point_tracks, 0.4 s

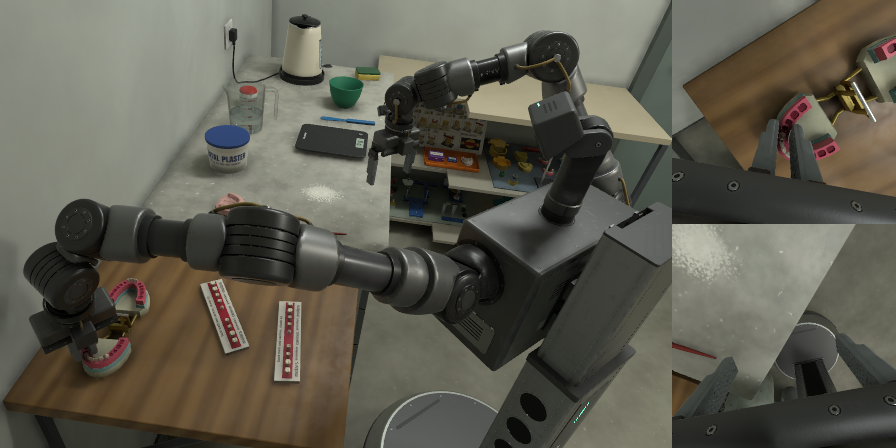R 134 -127 1248, -10 78 61, 81 -29 51, 110. L -426 213 840, -21 68 70, 75 -35 56, 14. Base. Camera 774, 10 -78 -61
0: (396.9, 129.6, 1.175)
1: (368.3, 178.9, 1.215)
2: (407.5, 166.4, 1.281)
10: (71.7, 309.4, 0.756)
11: (93.6, 343.9, 0.850)
12: (72.8, 353.8, 0.831)
base: (0.000, 0.000, 0.000)

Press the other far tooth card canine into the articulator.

0: (397.0, 129.5, 1.175)
1: (368.4, 178.8, 1.215)
2: (407.6, 166.3, 1.281)
10: (85.7, 290.7, 0.754)
11: (107.0, 328.9, 0.846)
12: (86.3, 337.8, 0.828)
